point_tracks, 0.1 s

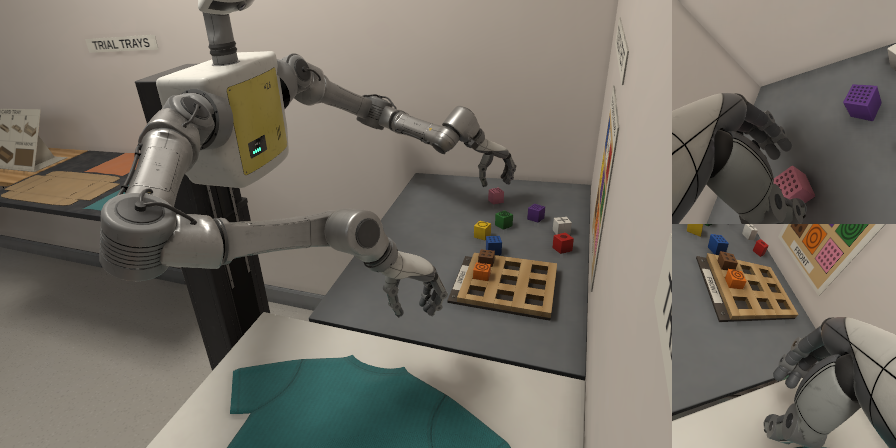R 150 162 978, 9 87 48, 96 -21 20, 38, tips 14 24 134, 25 78 136, 7 78 136, -11 79 131. L 500 -134 1553, 13 87 47, -98 19 -8, 54, tips 13 -16 134, 25 -86 135, 6 -86 136, -11 -86 131. Base. Camera 1528, -11 -88 -47
0: (410.0, 253.7, 0.920)
1: (397.2, 308.7, 0.972)
2: (424.7, 301.6, 0.983)
3: (0.014, 0.024, 0.134)
4: (0.025, 0.078, 0.136)
5: (0.007, 0.078, 0.136)
6: (-0.011, 0.079, 0.131)
10: (496.0, 143.5, 1.497)
11: (483.9, 182.1, 1.550)
12: (506.3, 177.9, 1.556)
13: (0.013, -0.016, 0.134)
14: (0.025, -0.086, 0.135)
15: (0.006, -0.086, 0.136)
16: (-0.011, -0.086, 0.131)
base: (0.000, 0.000, 0.000)

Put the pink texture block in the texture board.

5: (0.007, 0.079, 0.136)
10: (496.3, 145.0, 1.523)
11: (484.5, 183.0, 1.576)
12: (506.3, 178.5, 1.583)
13: (0.012, -0.015, 0.134)
